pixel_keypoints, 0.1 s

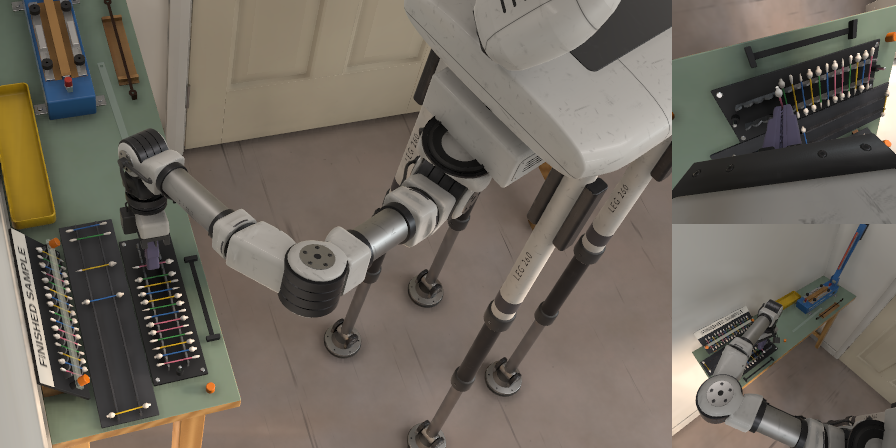R -317 63 1820, -5 78 62, 33 60 -73, 1. Camera 2441, 15 -54 -83

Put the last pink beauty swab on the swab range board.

R313469502316547501319556503
